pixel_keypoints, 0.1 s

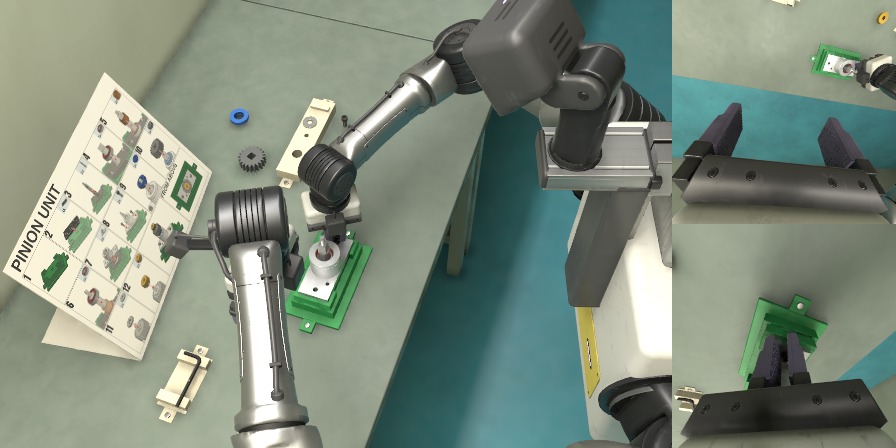R -3 13 1460, 6 56 83, 98 -20 6, 12. L -85 82 1021, 3 49 87, 34 -82 45, 94. Base. Camera 1285, -6 -56 -83

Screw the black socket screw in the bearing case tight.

R498451499497508501507511497 L422529500
